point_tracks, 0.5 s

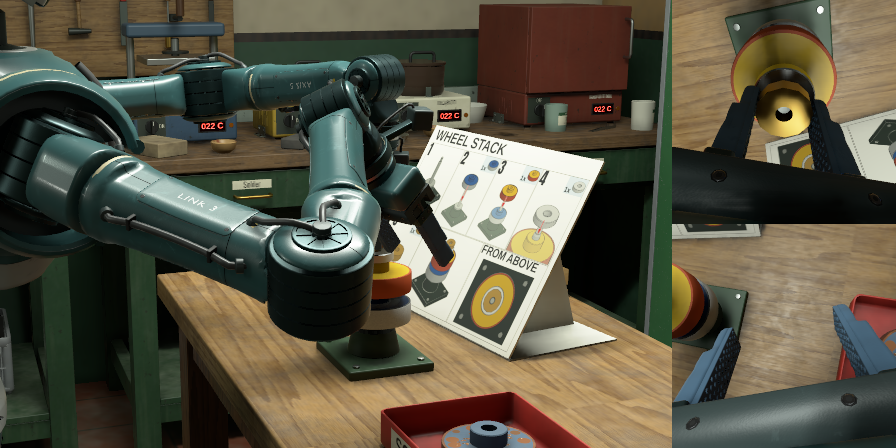R 93 27 1273, 46 68 57, 66 17 -73, 76. L 51 16 1454, 0 97 22, 7 -22 97, 40. Base. Camera 513, 0 -98 -22
0: (369.7, 172.9, 1.205)
1: (385.9, 238.6, 1.308)
2: (445.0, 253.6, 1.238)
10: (373.9, 145.9, 1.427)
11: (374.4, 229.8, 1.483)
12: (372.5, 240.3, 1.425)
base: (0.000, 0.000, 0.000)

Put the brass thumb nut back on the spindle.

0: (369.6, 172.8, 1.205)
1: (385.8, 238.5, 1.308)
2: (444.8, 253.5, 1.238)
10: (373.8, 145.8, 1.427)
11: (376.7, 233.0, 1.464)
12: (370.1, 236.3, 1.446)
